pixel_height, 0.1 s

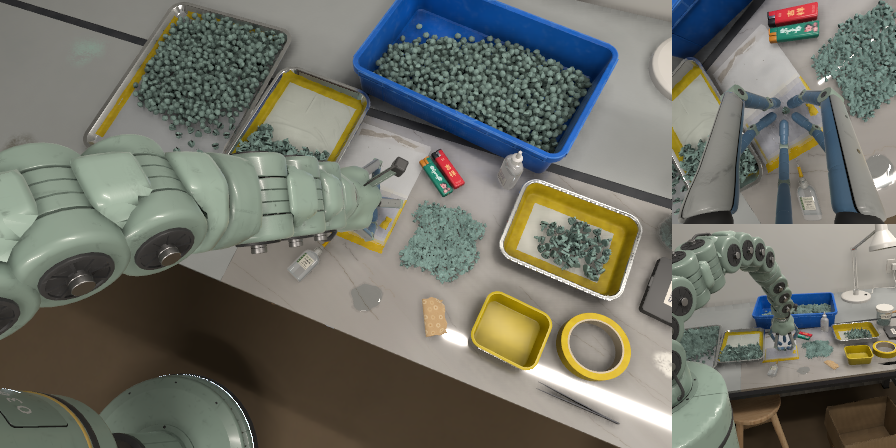R -3 774 357, 22 89 39, -43 45 -78, 24, tips 0 -19 191, 17 -6 191, 11 15 191, -11 15 191, -17 -6 191. Camera 808, -8 92 38, 100 8 0

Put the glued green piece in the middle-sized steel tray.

R370201022500500500501t500499501i502499501m501500501r499500501l498499501
